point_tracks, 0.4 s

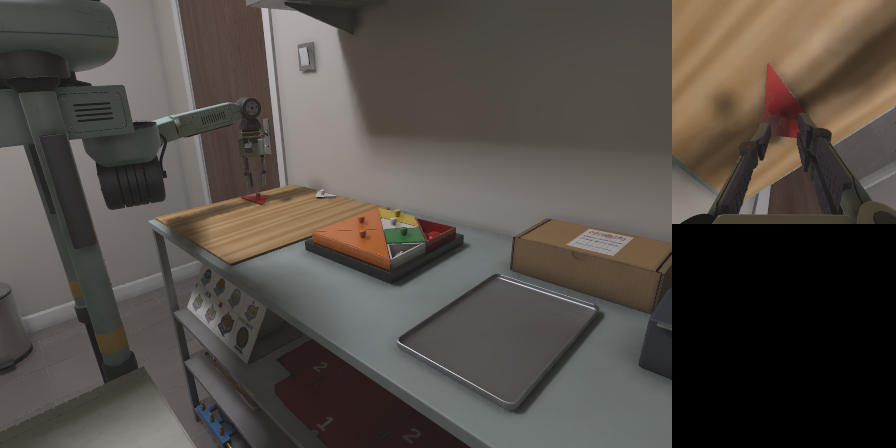R -275 -147 1359, 5 94 32, -100 7 -4, 34. Base. Camera 369, -6 -94 -33
0: (251.6, 145.8, 1.321)
1: (263.6, 180.1, 1.360)
2: (248.0, 181.1, 1.359)
base: (0.000, 0.000, 0.000)

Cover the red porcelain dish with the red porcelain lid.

0: (251.9, 146.4, 1.321)
1: (263.9, 180.7, 1.361)
2: (248.3, 181.7, 1.359)
base: (0.000, 0.000, 0.001)
